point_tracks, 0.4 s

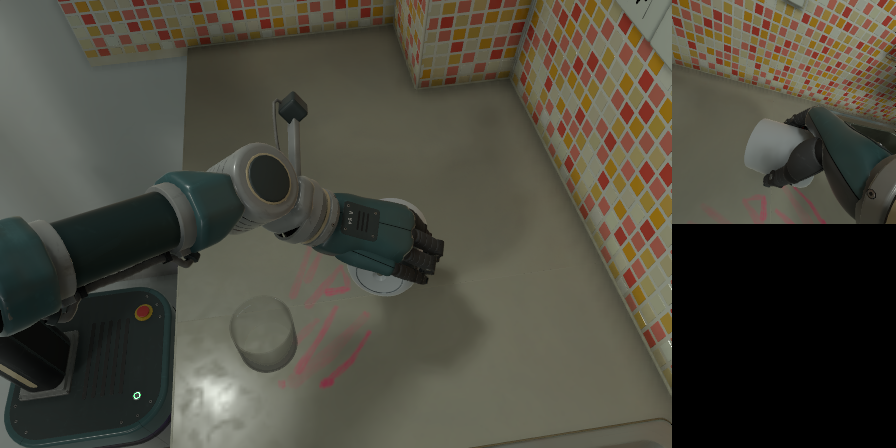R 63 24 620, 21 32 92, 97 6 -24, 78, tips 16 0 126, 21 95 127, 4 92 126, -12 91 122, -27 92 108. Camera 633, -3 -57 -82
0: (373.7, 208.9, 0.509)
1: (347.8, 240.3, 0.632)
2: (428.3, 246.1, 0.608)
3: (0.016, 0.000, 0.126)
4: (0.021, 0.095, 0.127)
5: (0.004, 0.092, 0.126)
6: (-0.012, 0.091, 0.122)
7: (-0.027, 0.092, 0.108)

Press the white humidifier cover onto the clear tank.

0: (297.0, 180.6, 0.480)
1: (276.4, 275.0, 0.558)
2: (352.8, 269.7, 0.551)
3: (0.015, 0.029, 0.126)
4: (0.021, 0.083, 0.129)
5: (0.005, 0.075, 0.123)
6: (-0.012, 0.087, 0.122)
7: (-0.028, 0.093, 0.108)
